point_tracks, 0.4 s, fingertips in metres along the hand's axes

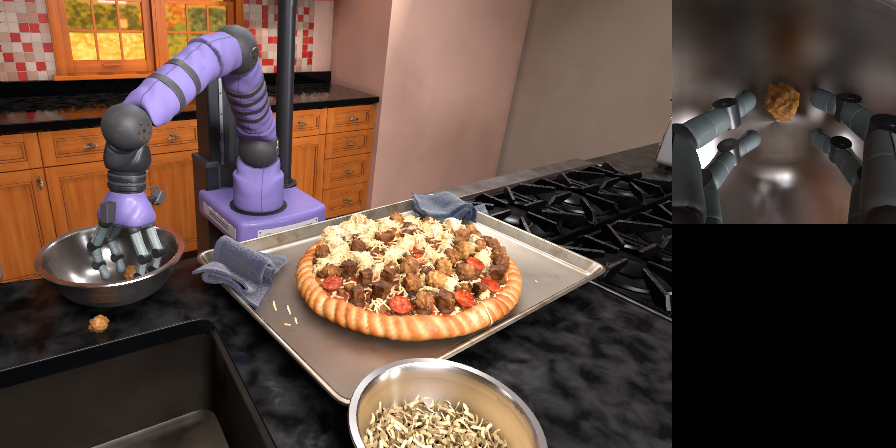R -365 85 870, -12 95 27, 94 19 -27, 42, tips 18 -29 147, 18 29 147, -18 29 147, -18 -29 147. Camera 488, 7 -91 -42
0: (126.0, 205.2, 0.837)
1: (111.5, 267.6, 0.878)
2: (140.7, 275.4, 0.861)
3 thumb: (0.018, -0.029, 0.147)
4 index: (0.018, 0.029, 0.147)
5 middle: (-0.018, 0.029, 0.147)
6 ring: (-0.018, -0.029, 0.147)

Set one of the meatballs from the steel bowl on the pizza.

0: (125.1, 204.7, 0.836)
1: (111.4, 267.4, 0.877)
2: (139.2, 274.8, 0.861)
3 thumb: (0.018, -0.026, 0.147)
4 index: (0.018, 0.026, 0.147)
5 middle: (-0.018, 0.026, 0.147)
6 ring: (-0.018, -0.026, 0.147)
